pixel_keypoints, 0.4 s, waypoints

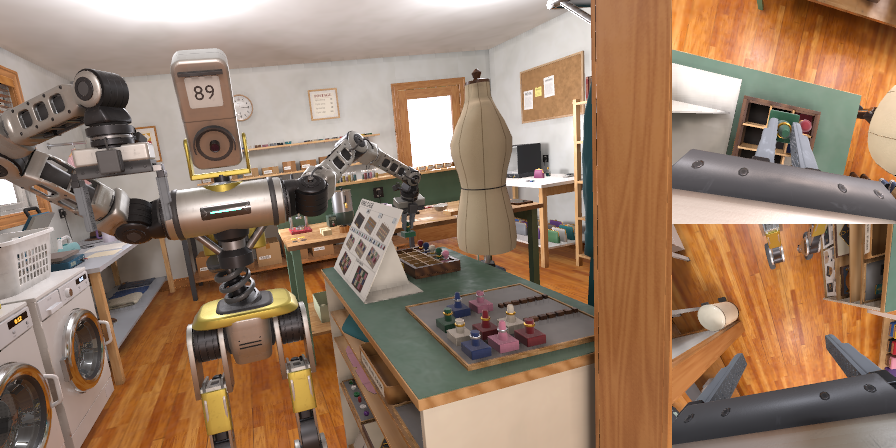R -349 -9 663, 12 98 17, 97 -16 20, 110. L 282 6 1542, 4 87 49, 97 -16 20, 18. Base. Camera 447, -12 -98 -17

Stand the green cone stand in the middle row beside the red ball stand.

R279384500 L573473505574513504569514506 B500500500
